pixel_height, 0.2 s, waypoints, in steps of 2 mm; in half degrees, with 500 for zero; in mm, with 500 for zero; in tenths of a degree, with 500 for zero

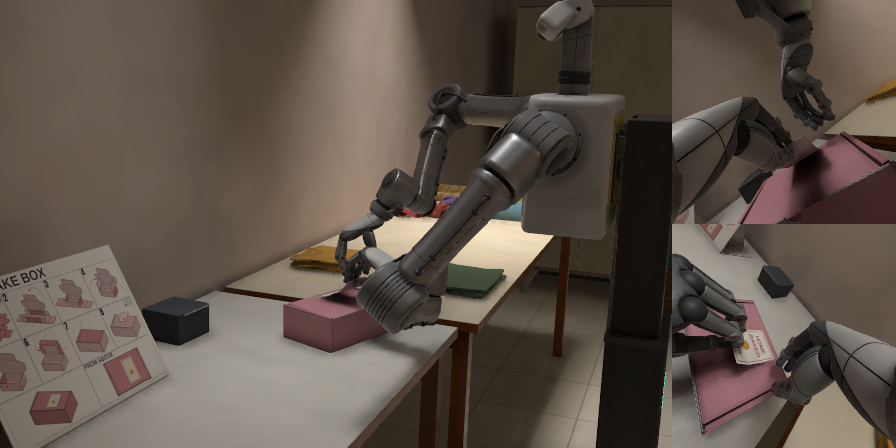R 66 507 1983, 6 100 0, -100 6 4, 24, tips 15 31 134, 25 71 136, 7 71 136, -11 72 131. L 59 510 1887, -56 66 49, 49 75 -45, 0, tips 18 -45 133, 25 -57 135, 7 -58 135, -11 -57 131. Base. Camera 1429, 0 19 98, 100 -2 0

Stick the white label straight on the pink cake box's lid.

R352273456501502500500t500500500i500500500m500500500r500500500 L358290447500500500500t498491497i499506498m500504498r500500500 B500500500
